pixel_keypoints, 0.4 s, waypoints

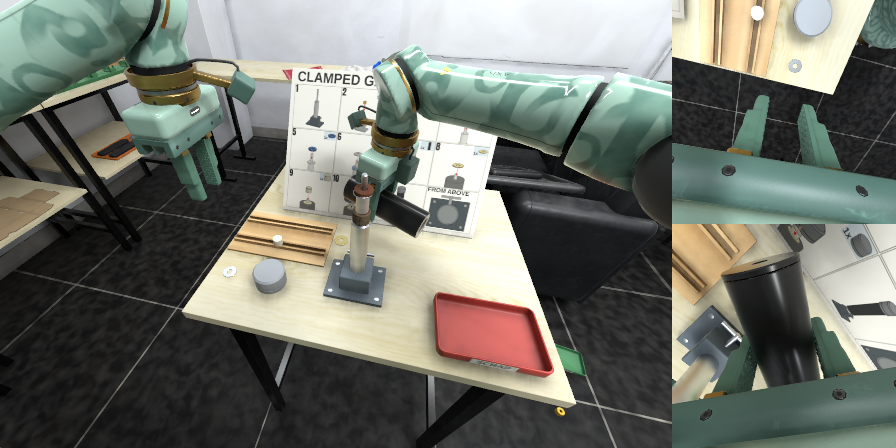R 79 -34 502, -6 71 70, 63 -52 58, 49. L -192 -59 395, -1 74 68, -21 66 -72, 30. Base. Head 9 43. Camera 1187, 0 -74 -68

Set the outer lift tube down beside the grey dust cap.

R608403429553485451566462453 L337310499359453499378425499 B500500500
